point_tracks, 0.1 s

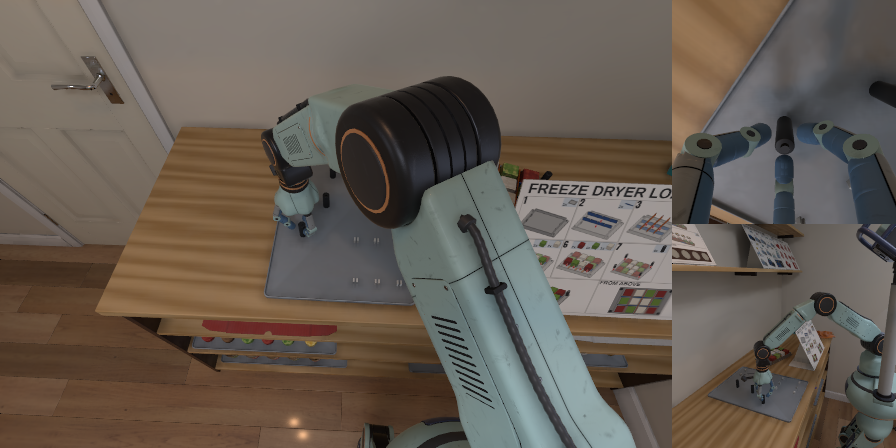R -84 0 779, 0 56 83, 99 -9 5, 28, tips 0 -22 147, 19 11 147, -19 11 147. Base. Camera 698, 0 -56 -83
0: (295.0, 191.1, 0.680)
1: (290.4, 223.7, 0.778)
2: (310.2, 222.0, 0.781)
3: (0.000, -0.022, 0.147)
4: (0.019, 0.011, 0.147)
5: (-0.019, 0.011, 0.147)
base: (0.000, 0.000, 0.000)

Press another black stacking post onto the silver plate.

0: (295.2, 192.4, 0.683)
1: (290.4, 224.7, 0.781)
2: (310.4, 223.0, 0.784)
4: (0.020, 0.010, 0.146)
5: (-0.020, 0.011, 0.147)
